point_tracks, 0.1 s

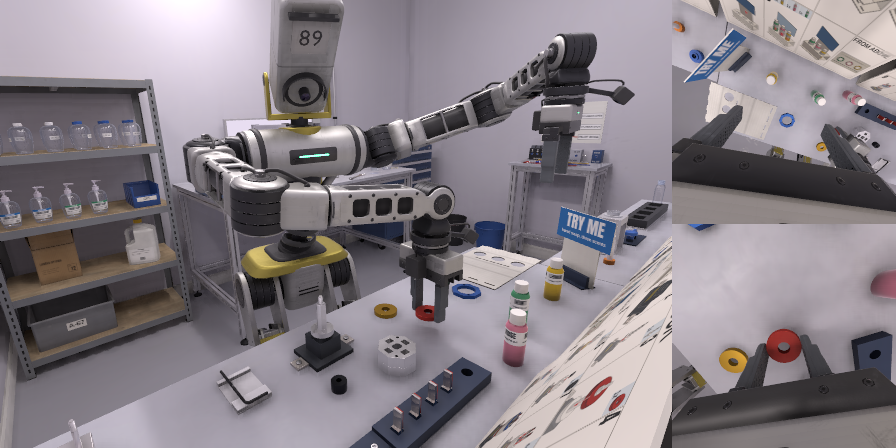R 173 160 674, 4 96 28, 54 21 -82, 45. L 418 -100 686, 4 96 28, -66 24 -71, 110. Base. Camera 394, -4 -96 -28
0: (429.0, 248.0, 0.641)
1: (414.8, 301.2, 0.701)
2: (440.7, 315.3, 0.648)
10: (562.5, 104.5, 0.652)
11: (545.5, 175.4, 0.640)
12: (560.8, 166.2, 0.732)
base: (0.000, 0.000, 0.000)

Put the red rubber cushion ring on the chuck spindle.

0: (409.5, 235.8, 0.621)
1: (396.9, 291.8, 0.680)
2: (421.1, 305.1, 0.629)
10: (562.4, 104.5, 0.652)
11: (545.5, 175.4, 0.640)
12: (560.8, 166.2, 0.732)
